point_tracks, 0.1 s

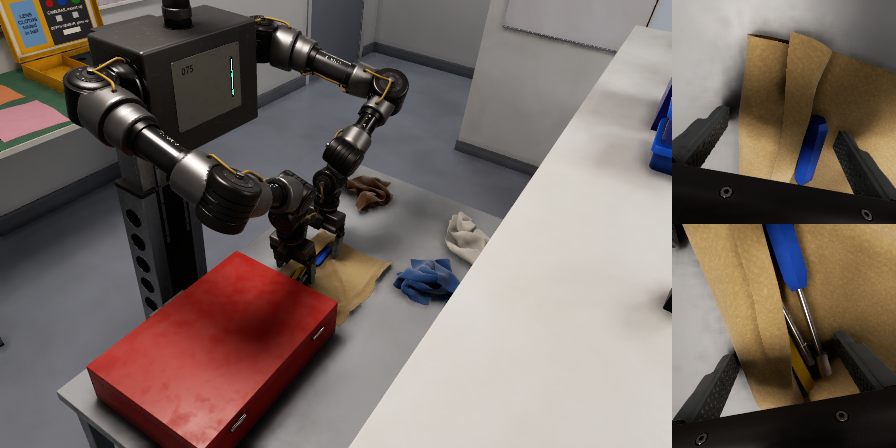R -107 122 1361, 3 71 70, 83 38 -41, 93. L -48 62 1447, -16 86 49, 83 39 -41, 101. Base. Camera 941, 7 -80 -60
0: (290.6, 238.0, 1.276)
1: (277.8, 260.6, 1.384)
2: (311.8, 278.5, 1.337)
10: (324.2, 207.9, 1.388)
11: (335.7, 254.1, 1.422)
12: (300.6, 236.6, 1.472)
base: (0.000, 0.000, 0.000)

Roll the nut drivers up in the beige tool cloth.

0: (290.3, 238.0, 1.277)
1: (277.5, 260.5, 1.385)
2: (311.5, 278.4, 1.338)
10: (324.2, 207.9, 1.388)
11: (334.9, 253.7, 1.423)
12: (301.3, 237.0, 1.471)
base: (0.000, 0.000, -0.001)
